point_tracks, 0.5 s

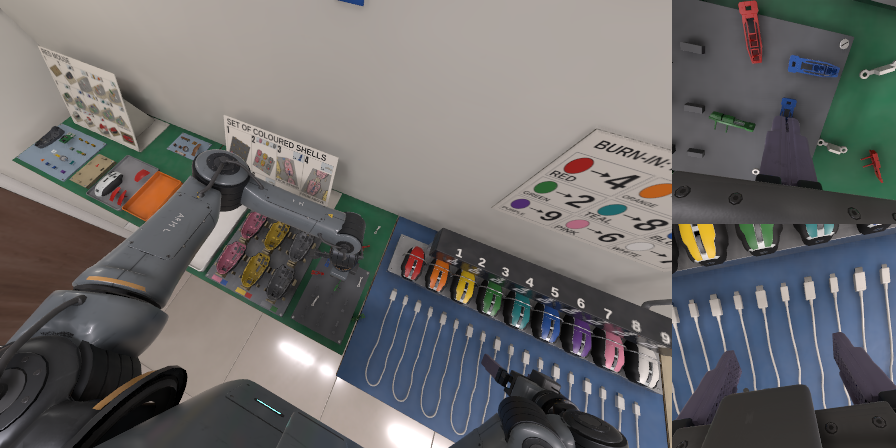R 423 361 547, 14 10 99, 91 38 -17, 94. L 23 159 765, 0 41 91, 41 -83 37, 1. Base. Head 25 66. Camera 794, 0 -41 -91
0: (546.9, 405.5, 0.429)
1: (484.2, 359.6, 0.557)
2: (532.7, 382.7, 0.538)
10: (342.8, 260.6, 0.656)
11: (342.9, 266.7, 0.769)
12: (340.5, 272.3, 0.762)
base: (0.000, 0.000, 0.000)
head: (0.436, 1.150)

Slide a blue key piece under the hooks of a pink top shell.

0: (546.9, 405.4, 0.429)
1: (484.3, 359.5, 0.557)
2: (532.7, 382.6, 0.538)
10: (341.6, 256.8, 0.624)
11: (341.8, 263.9, 0.737)
12: (339.5, 269.5, 0.729)
head: (0.434, 1.151)
